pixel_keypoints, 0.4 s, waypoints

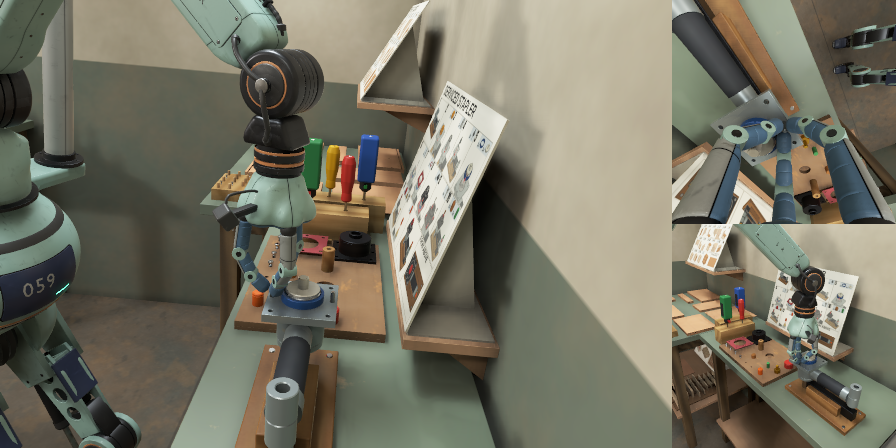R -82 75 662, -9 93 37, -46 -36 81, 6, tips 0 -10 147, 10 5 146, -10 6 147. Base. Camera 466, 8 -93 -37

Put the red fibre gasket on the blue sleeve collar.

R441454499442594493432575505t500494499i504503499m496503499 B500500500
